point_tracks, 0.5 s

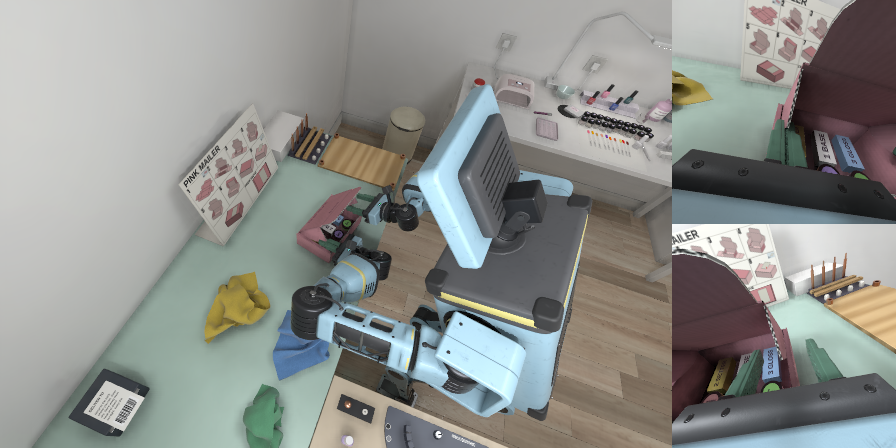R 67 -79 1190, -80 -28 53, 56 -65 51, 60. L -42 60 1100, -83 -32 45, 53 -69 50, 2. Base. Camera 1037, 8 -56 -82
0: (382.7, 209.8, 1.127)
1: (347.6, 208.1, 1.170)
2: (359.4, 194.5, 1.210)
10: (353.2, 253.9, 1.046)
11: (324.1, 238.6, 1.105)
12: (320.5, 243.2, 1.095)
base: (0.000, 0.000, 0.000)

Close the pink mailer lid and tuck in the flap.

0: (400.9, 196.5, 1.089)
1: (365.6, 205.8, 1.140)
2: (372.5, 187.9, 1.175)
10: (352.9, 253.8, 1.047)
11: (323.7, 238.7, 1.105)
12: (320.4, 243.0, 1.096)
